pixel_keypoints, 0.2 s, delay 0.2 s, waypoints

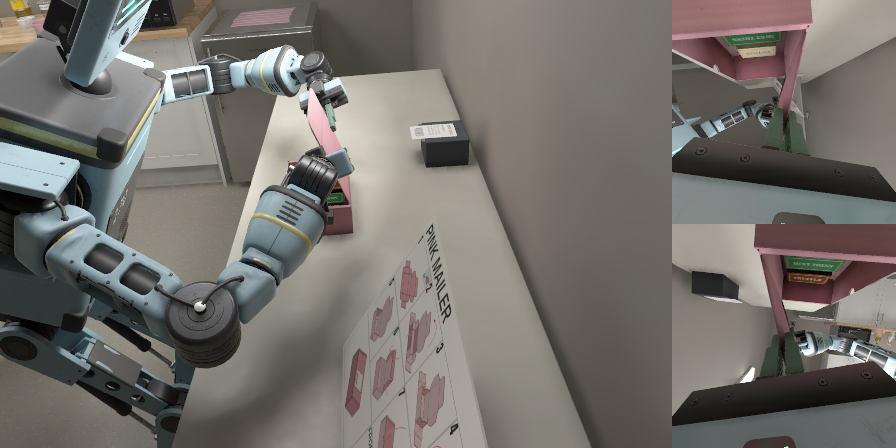R -13 -126 1113, 13 -25 96, -91 35 21, 6. L -16 -229 1261, 16 81 -57, 91 -34 -23, 5. Base. Camera 1537, -9 -82 -57

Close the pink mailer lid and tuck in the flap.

R473430509490410506482417507 L477311504490357503483363503 B500499500
